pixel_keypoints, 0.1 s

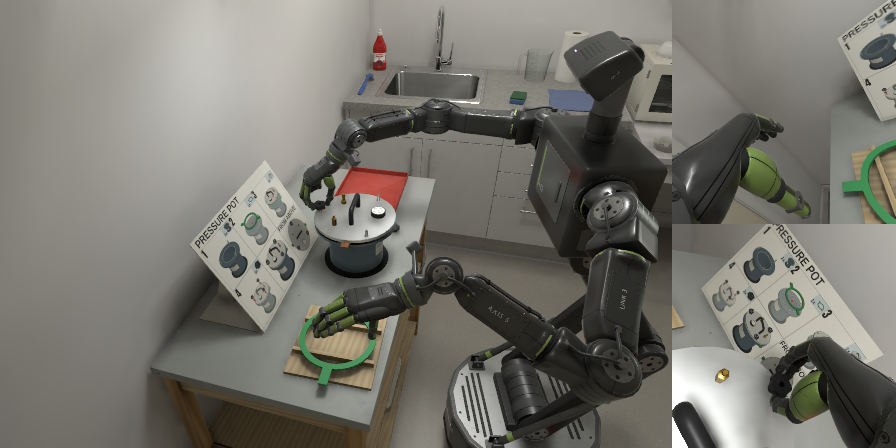R -47 -60 1322, 5 81 59, -98 16 -14, 29, tips 14 25 124, 24 69 125, 6 69 125, -10 40 59, -21 40 53. L 19 204 890, -39 77 50, 91 27 31, 96, tips 15 12 123, 21 -106 124, 4 -106 125, -13 -107 122, -28 -104 102. Base. Camera 910, -5 -81 -59

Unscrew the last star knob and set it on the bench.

R480413501488467500478470502t501517496i498491498m500493498r500501499l500501498 L535590500m500500500 B500500500
